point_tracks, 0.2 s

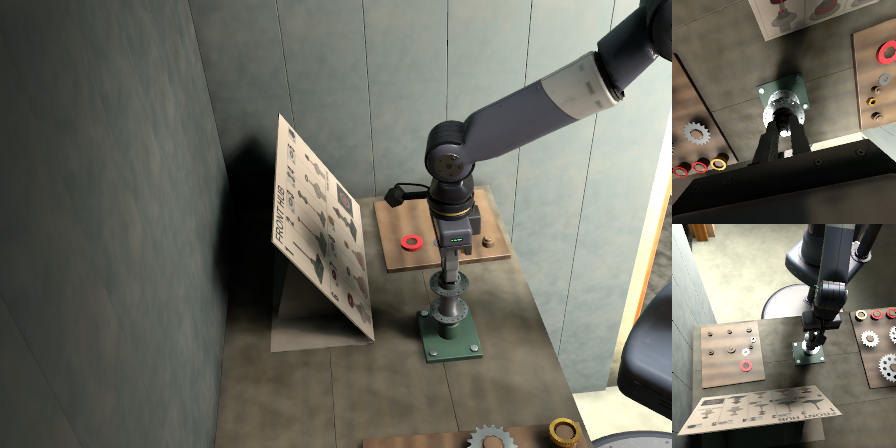R 183 72 1128, 9 78 62, -5 -62 79, 18. Camera 1727, -9 -78 -62
0: (449.1, 208.4, 1.054)
1: (450.4, 275.5, 1.113)
2: (446.3, 259.7, 1.143)

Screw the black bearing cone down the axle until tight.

0: (449.5, 208.6, 1.054)
1: (451.9, 278.9, 1.107)
2: (445.9, 256.9, 1.149)
